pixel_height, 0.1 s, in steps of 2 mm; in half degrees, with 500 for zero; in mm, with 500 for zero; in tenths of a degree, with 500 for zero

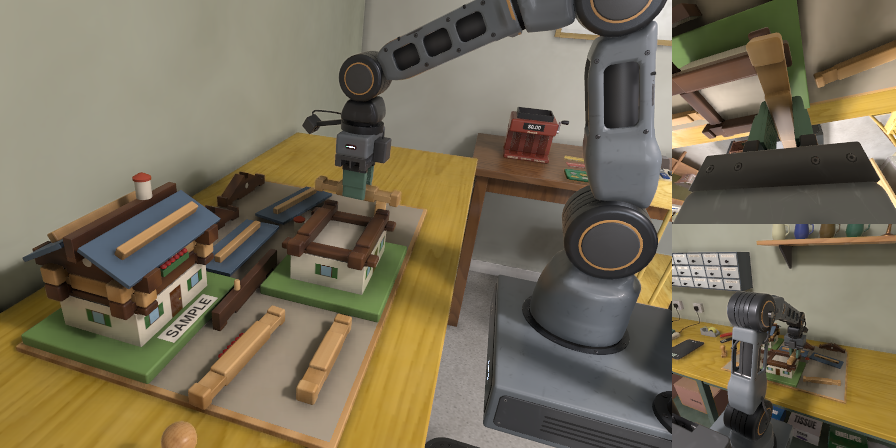R 54 299 757, 0 100 1, 37 -1 93, 22. Base. Camera 1289, 2 44 90, 100 -6 0

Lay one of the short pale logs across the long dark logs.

R353196488499493500479
